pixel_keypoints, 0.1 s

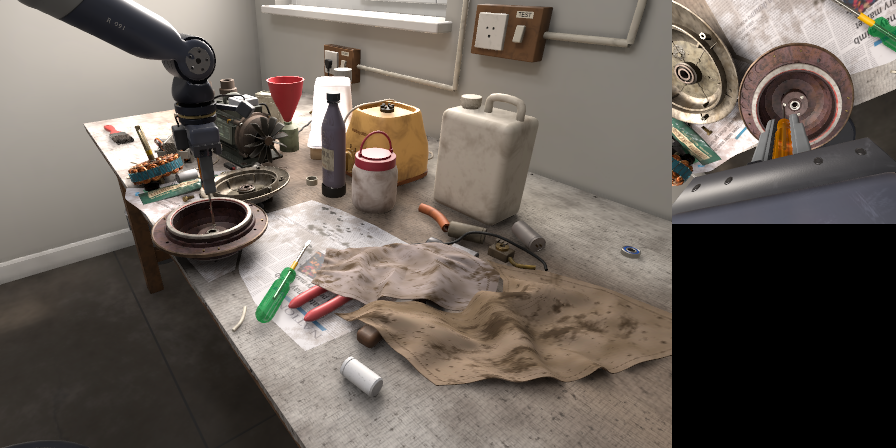R -241 -76 816, 0 87 49, 44 44 -78, 19. Base. Camera 461, 0 -87 -49

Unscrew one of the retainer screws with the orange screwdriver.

R361344497373435490370441505 B500500500
